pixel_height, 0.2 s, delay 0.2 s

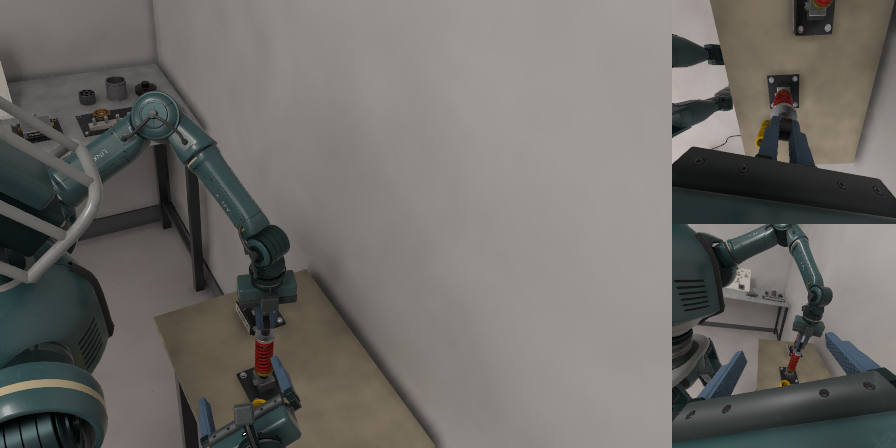R -66 747 533, -30 19 93, 83 -43 36, 110. L -53 932 824, 0 100 1, 97 0 24, 14. Base. Camera 1143, 6 63 78, 100 -10 0

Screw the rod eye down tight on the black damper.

R240386396 L265321213499602500486 B500500500
